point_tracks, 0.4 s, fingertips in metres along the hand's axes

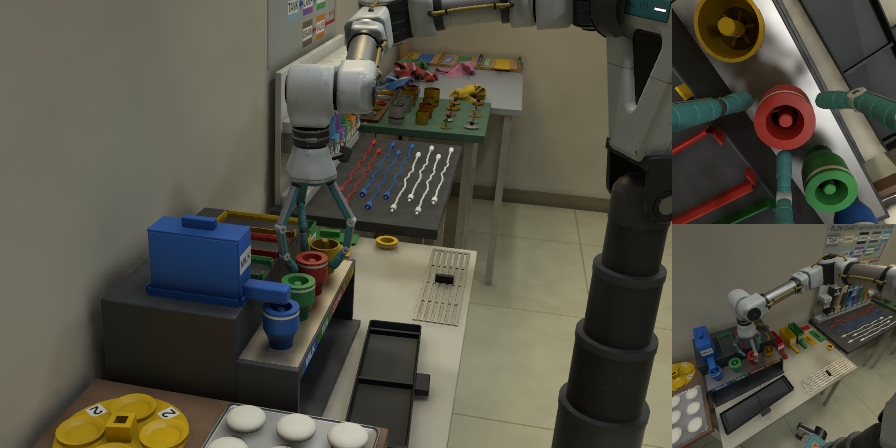R -43 61 1295, -1 93 38, 28 36 -89, 64, tips 0 -38 199, 33 20 199, -33 19 199. Base. Camera 742, 3 -93 -37
0: (309.9, 192.1, 1.250)
1: (303.8, 249.0, 1.332)
2: (316.4, 269.2, 1.258)
3 thumb: (0.000, -0.038, 0.199)
4 index: (0.033, 0.020, 0.199)
5 middle: (-0.033, 0.019, 0.199)
base: (0.000, 0.000, 0.000)

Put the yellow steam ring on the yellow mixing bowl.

0: (318.1, 158.6, 1.265)
1: (310.5, 217.0, 1.347)
2: (325.6, 234.9, 1.273)
4 index: (0.034, 0.020, 0.199)
